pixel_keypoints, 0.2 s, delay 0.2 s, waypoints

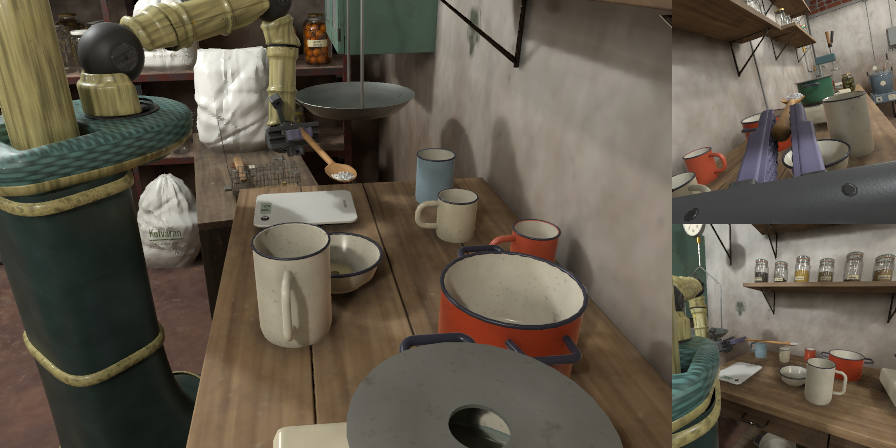R -67 -185 1109, 29 11 -95, -95 17 -27, 12. Camera 508, -2 -90 -44

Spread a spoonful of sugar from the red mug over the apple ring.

R455368509469376509458377512
